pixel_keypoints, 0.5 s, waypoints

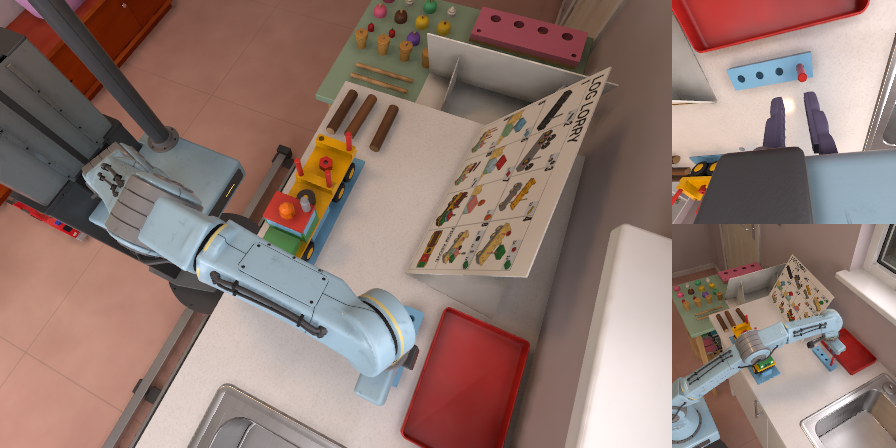R 96 214 600, 27 45 85, -41 86 -32, 21. Base. Camera 769, -6 -38 -92

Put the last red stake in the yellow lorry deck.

R546694526562692521555727522 B500500500
